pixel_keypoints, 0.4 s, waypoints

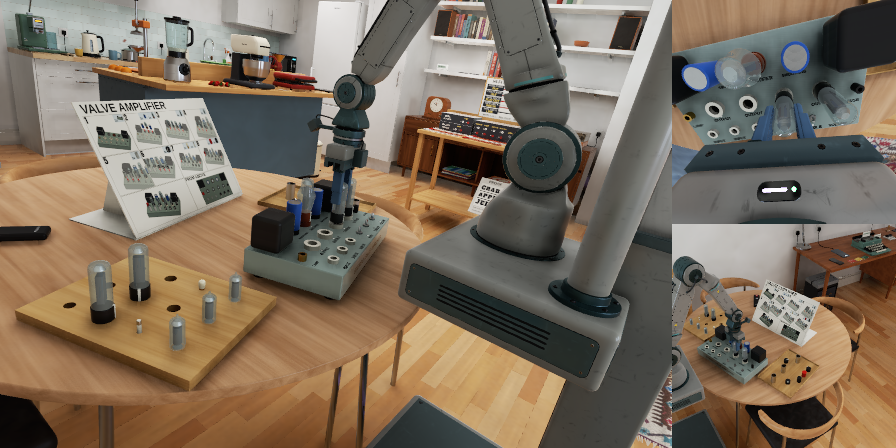R 8 -60 917, -13 93 35, 43 -27 86, 28. Base. Camera 1128, 13 -93 -35

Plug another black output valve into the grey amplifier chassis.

R509387504500467517504464491 B500500500
